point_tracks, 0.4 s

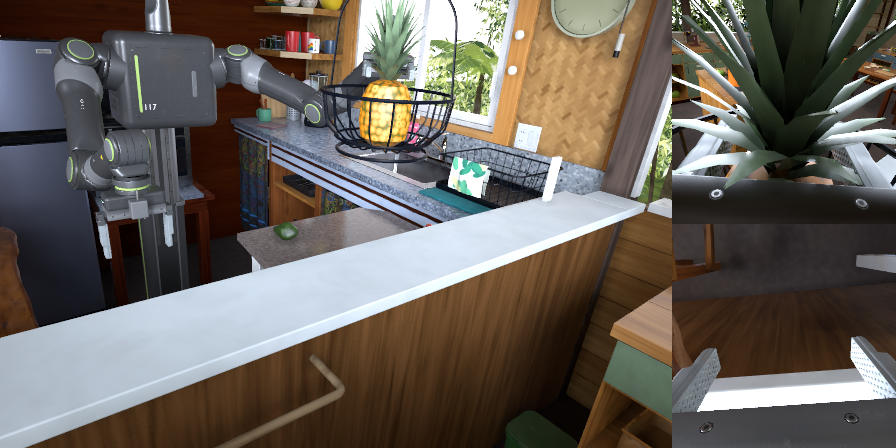R -413 45 936, -7 92 39, 81 -18 56, 110. L 110 -309 910, -5 46 -88, -100 -8 1, 77. Camera 1527, 6 -92 -39
0: (132.0, 190.3, 0.889)
1: (104.3, 251.0, 0.899)
2: (169.8, 238.5, 0.972)
10: (385.9, 63.1, 1.016)
11: (365.4, 70.0, 0.911)
12: (412.7, 73.4, 0.910)

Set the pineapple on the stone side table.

0: (132.4, 190.0, 0.890)
1: (104.6, 250.7, 0.900)
2: (170.1, 238.2, 0.972)
10: (392.8, 44.4, 1.032)
11: (376.0, 45.4, 0.923)
12: (417.8, 48.9, 0.922)
